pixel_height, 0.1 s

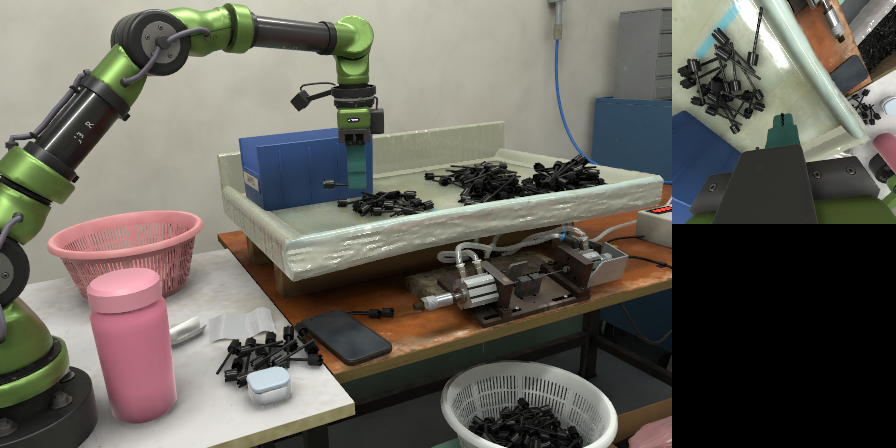R 24 191 910, -1 100 6, -7 6 -100, 3. Camera 403, -2 28 96, 100 6 0

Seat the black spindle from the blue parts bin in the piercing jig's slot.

R362174222503505499497
